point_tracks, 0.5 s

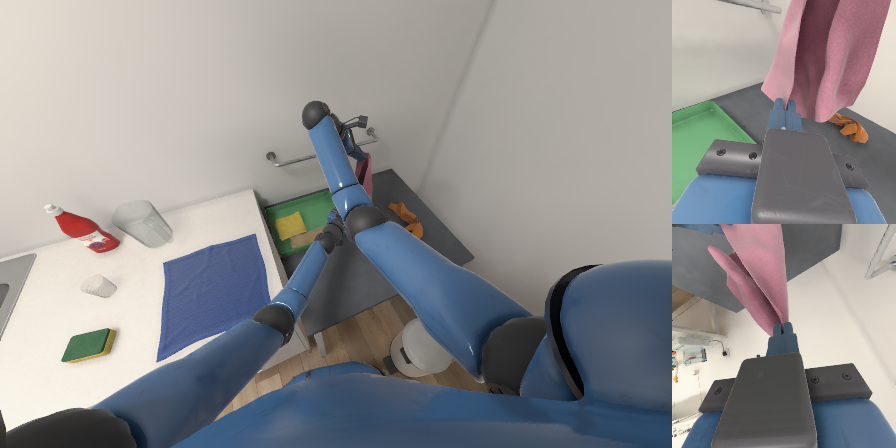R 84 -228 758, 61 24 75, -16 -89 42, 2. L 64 -73 905, 46 -63 62, 89 37 -28, 4. Base. Head -10 52. Camera 1622, 0 -61 -79
0: (338.7, 136.6, 0.667)
1: (360.6, 158.0, 0.753)
2: (359.3, 153.0, 0.762)
10: (337.2, 223.6, 0.830)
11: (353.5, 205.9, 0.902)
12: (348.0, 203.8, 0.909)
base: (0.000, 0.000, 0.000)
head: (-0.176, 0.909)

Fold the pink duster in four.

0: (338.7, 136.6, 0.667)
1: (360.6, 157.8, 0.753)
2: (359.4, 153.2, 0.762)
10: (337.2, 223.7, 0.830)
11: (353.2, 205.8, 0.902)
12: (348.4, 204.0, 0.908)
